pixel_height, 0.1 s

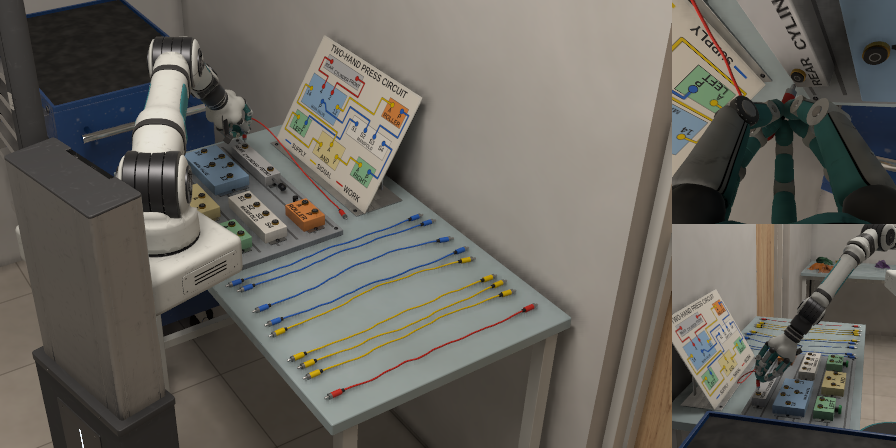R -245 1235 2319, 31 79 53, -70 -19 69, 8, tips 0 -12 147, 11 -3 147, 8 10 147, -6 9 147, -10 -3 147. Base. Camera 1346, 0 55 83, 100 0 0

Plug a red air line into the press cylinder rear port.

R240128108500500500496t500502499i499501499m499498499r501483491l508512494
